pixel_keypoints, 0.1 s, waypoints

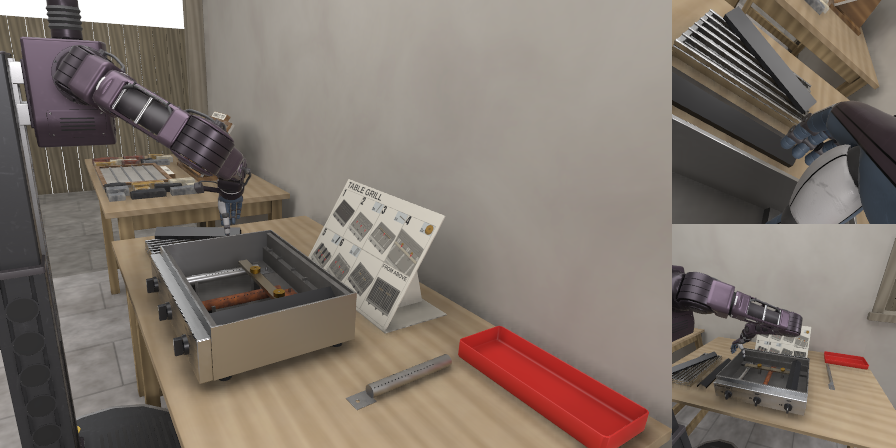R -293 7 1231, -3 95 31, -29 -30 91, 70, tips 13 -2 105, 18 81 105, 3 81 105, -10 81 102, -23 82 89. Base. Camera 537, 3 -95 -31

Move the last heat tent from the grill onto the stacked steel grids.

R397447444401525441396507450t500500500i500500500m500501500r500500500l500500500 B500500500
